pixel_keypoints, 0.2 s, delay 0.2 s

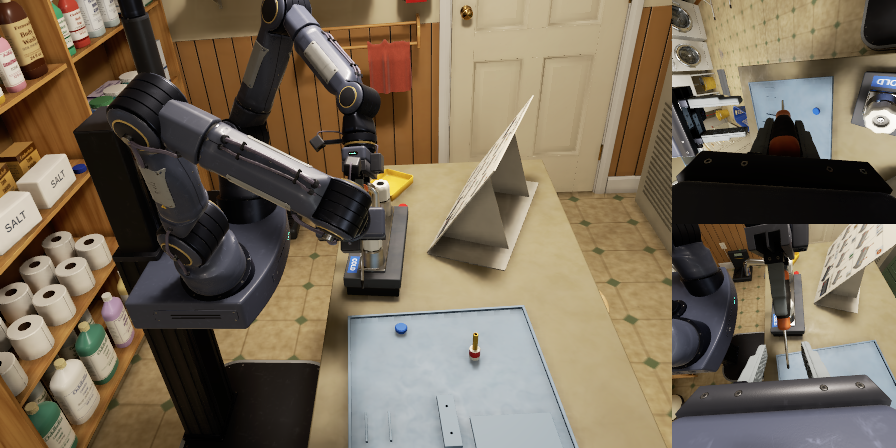R 37 18 998, 13 17 98, 99 -2 -13, 48. L 49 -22 1083, 2 100 -9, 27 8 96, 29. Base. Camera 867, -10 -82 -57

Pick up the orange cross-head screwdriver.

R513496500 L522361481528452479520453511 B500500500
